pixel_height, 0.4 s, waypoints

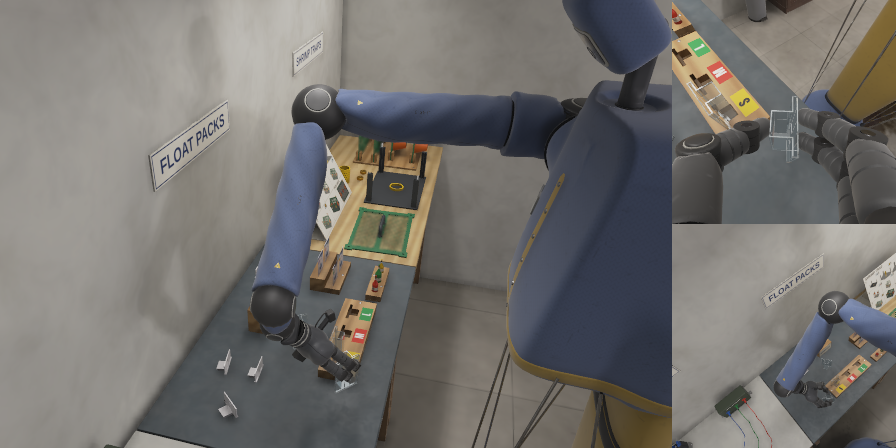R 46 969 1015, 56 75 36, 54 0 -84, 26, tips 0 -25 176, 15 23 178, -15 24 178. Base. Camera 1103, 1 50 87, 100 -3 0

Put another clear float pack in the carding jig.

R363346139499559499485t500504499i500497499m500498499 B500500500
